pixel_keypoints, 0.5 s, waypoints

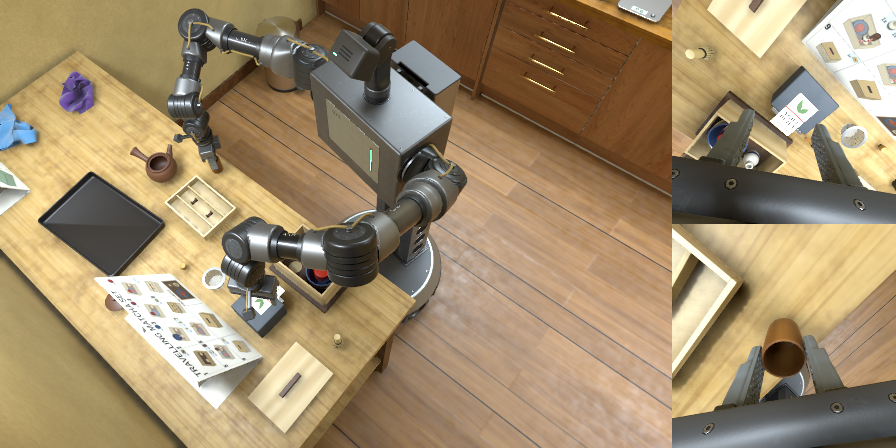R -431 -223 1718, 5 46 89, -22 -86 46, 41. L -192 191 1246, 5 47 88, -98 -14 13, 61. Base. Camera 1453, -5 -46 -88

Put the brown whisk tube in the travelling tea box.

R374381450385422454384404452 L415584500412606499439613500
